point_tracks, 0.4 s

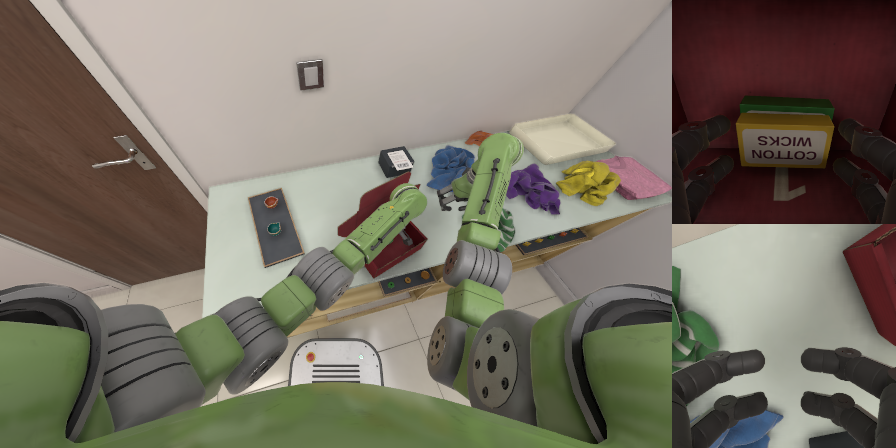R 400 -63 770, 0 45 89, -100 0 0, 24, tips 18 -21 131, 18 20 130, -18 20 130, -18 -21 131. L 168 42 821, -9 40 91, -86 44 -27, 85, tips 18 51 146, 18 -51 147, -18 -51 147, -18 51 146. Base. Head 0 57. Camera 761, 0 -54 -84
0: (470.1, 183.6, 0.663)
1: (457.7, 204.7, 0.770)
2: (444.8, 204.8, 0.770)
3: (0.018, -0.021, 0.131)
4: (0.018, 0.020, 0.130)
5: (-0.018, 0.020, 0.130)
6: (-0.018, -0.021, 0.131)
10: (391.2, 220.8, 0.712)
11: (369.2, 240.9, 0.807)
12: (392.3, 228.0, 0.835)
13: (0.018, 0.051, 0.146)
14: (0.018, -0.051, 0.147)
15: (-0.018, -0.051, 0.147)
16: (-0.018, 0.051, 0.146)
base: (0.000, 0.000, 0.000)
head: (0.001, 1.001)

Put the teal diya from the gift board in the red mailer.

0: (470.1, 183.6, 0.662)
1: (457.8, 204.7, 0.770)
2: (444.7, 204.8, 0.770)
3: (0.018, -0.020, 0.131)
4: (0.018, 0.019, 0.130)
5: (-0.018, 0.019, 0.130)
10: (394.0, 215.8, 0.682)
11: (370.8, 237.3, 0.777)
12: (394.7, 224.0, 0.806)
head: (0.000, 1.001)
